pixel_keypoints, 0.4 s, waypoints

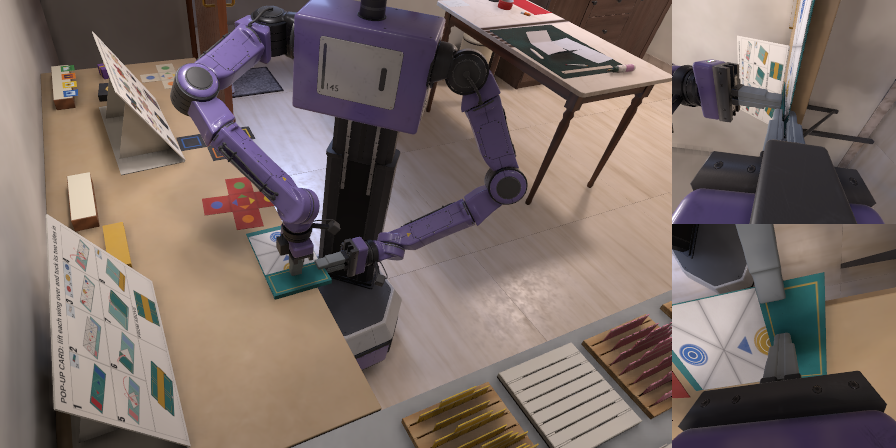R -100 112 1203, -8 73 68, 41 64 -65, 0. L -40 108 1239, -91 22 -36, -8 74 67, 7. Base. Camera 1726, 8 -73 -68

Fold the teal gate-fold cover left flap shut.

R460517505457563506461574502 L525545500483566499484558503 B500500500
